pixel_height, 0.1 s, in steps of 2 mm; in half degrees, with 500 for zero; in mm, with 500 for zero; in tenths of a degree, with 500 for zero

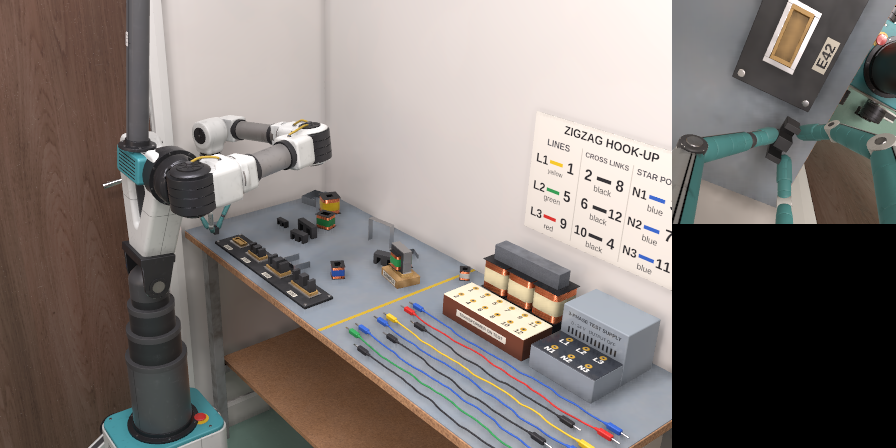R -362 996 2152, -2 100 0, -85 -2 -53, 23, tips 0 -13 201, 17 11 199, -18 11 200. Base. Camera 1837, 0 42 91, 100 0 0

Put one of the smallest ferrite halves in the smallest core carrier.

R223221433498496509485t500508497i498494499m500495499 B500500500
